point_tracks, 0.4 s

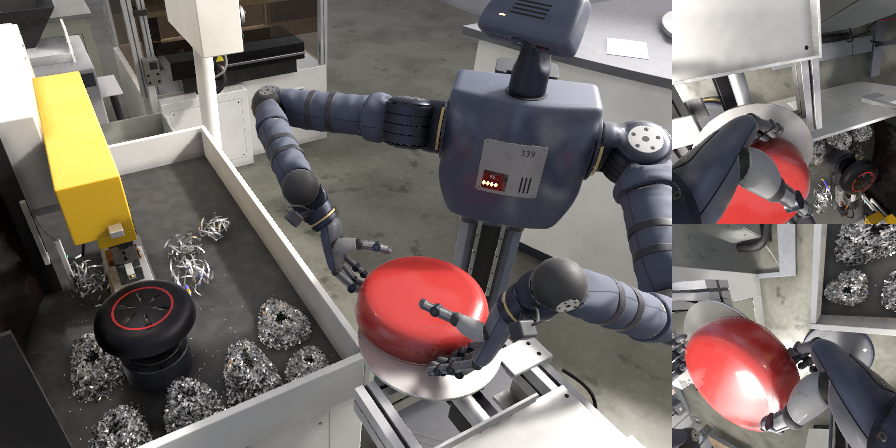R 80 93 1042, 93 34 -13, -26 87 41, 86, tips 15 -3 124, 21 98 125, 4 97 125, -12 98 122, -27 94 107. L 152 183 853, -84 -2 54, -17 -94 -29, 96, tips 15 12 123, 21 -106 124, 4 -106 125, -13 -107 121, -28 -104 102. Camera 1061, 1 -80 -60
0: (319.3, 248.9, 1.057)
1: (384.3, 247.3, 1.020)
2: (368.4, 292.5, 1.063)
3: (0.015, -0.003, 0.124)
4: (0.021, 0.098, 0.125)
5: (0.004, 0.097, 0.125)
6: (-0.012, 0.098, 0.122)
7: (-0.027, 0.094, 0.107)
10: (505.8, 347.8, 0.788)
11: (425.4, 304.6, 0.836)
12: (434.0, 368.2, 0.870)
13: (0.015, 0.012, 0.123)
14: (0.021, -0.106, 0.124)
15: (0.004, -0.106, 0.125)
16: (-0.013, -0.107, 0.121)
17: (-0.028, -0.104, 0.102)

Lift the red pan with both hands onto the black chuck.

0: (318.3, 245.3, 1.067)
1: (382.7, 243.4, 1.029)
2: (367.0, 288.5, 1.072)
3: (0.015, -0.004, 0.124)
4: (0.021, 0.098, 0.126)
5: (0.004, 0.098, 0.125)
6: (-0.012, 0.097, 0.122)
7: (-0.028, 0.098, 0.106)
10: (502.3, 341.7, 0.798)
11: (423.0, 299.2, 0.846)
12: (431.6, 362.3, 0.880)
16: (-0.014, -0.106, 0.122)
